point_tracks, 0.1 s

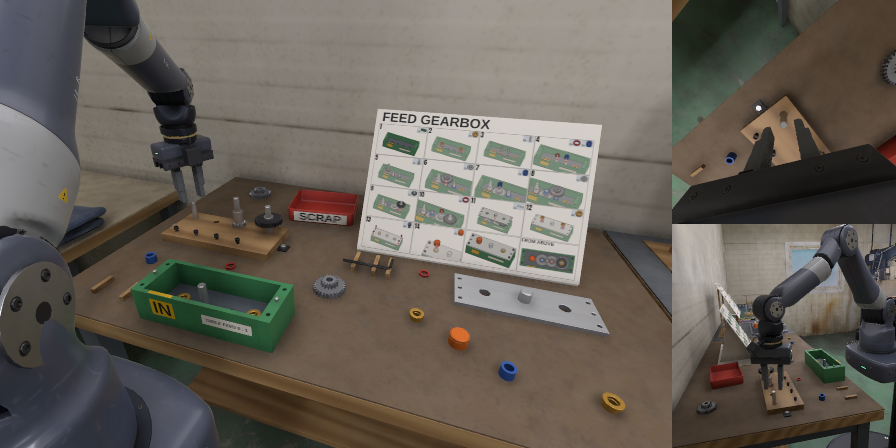R -325 -68 763, -2 88 48, 62 -37 69, 32. Base. Camera 394, 2 -88 -48
0: (180.1, 139.6, 0.705)
1: (180.0, 196.2, 0.745)
2: (200.9, 189.3, 0.781)
base: (0.000, 0.000, 0.000)

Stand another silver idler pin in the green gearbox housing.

0: (181.4, 148.3, 0.713)
1: (181.2, 203.8, 0.753)
2: (201.9, 196.6, 0.788)
